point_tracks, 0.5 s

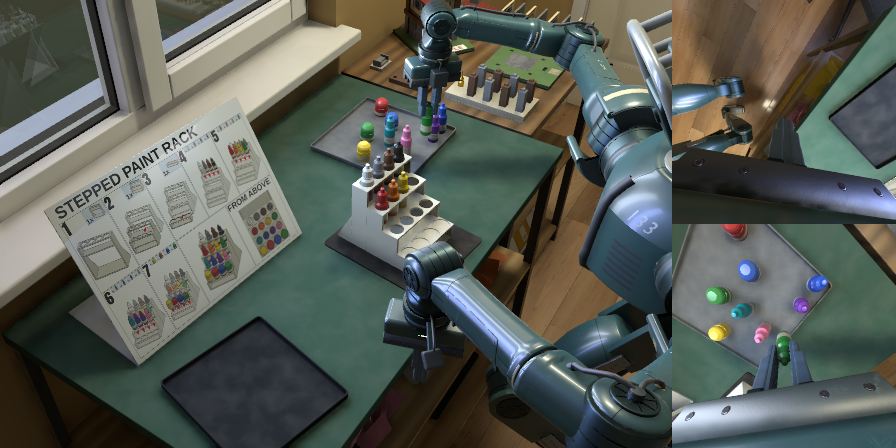R 199 -249 1618, -2 75 66, 96 -18 23, 17. L 124 215 1091, 0 75 66, -97 -17 19, 0. Base. Camera 1766, 0 -75 -66
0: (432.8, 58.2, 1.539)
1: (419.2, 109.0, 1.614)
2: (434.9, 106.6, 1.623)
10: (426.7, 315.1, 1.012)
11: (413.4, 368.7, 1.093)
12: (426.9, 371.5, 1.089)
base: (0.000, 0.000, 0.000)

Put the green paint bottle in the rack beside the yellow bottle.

0: (440.0, 57.4, 1.416)
1: (430.0, 112.9, 1.490)
2: (438.1, 110.0, 1.498)
